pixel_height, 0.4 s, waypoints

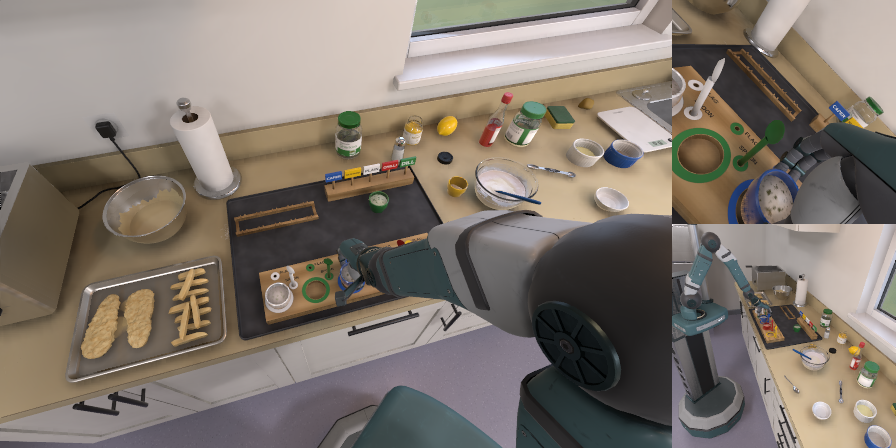R 36 666 335, 0 100 0, -35 0 94, 50, tips 15 12 124, 24 77 125, 7 77 125. Base. Head 40 55. Camera 738, 0 82 58, 100 0 0

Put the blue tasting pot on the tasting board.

R350273059500500500485t501510499i499493499m500495499 B500500500
